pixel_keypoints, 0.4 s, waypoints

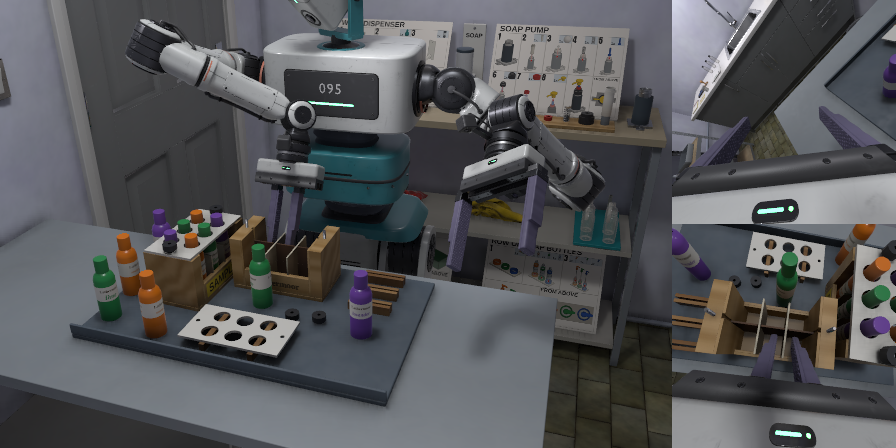R -110 42 1319, -14 99 0, -94 -13 31, 26. L 228 44 987, -24 87 -44, -60 22 77, 128. Base. Camera 1541, -2 -89 -45

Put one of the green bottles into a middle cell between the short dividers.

R445400469455494468424490468 L663442500615555500691528500 B500500500
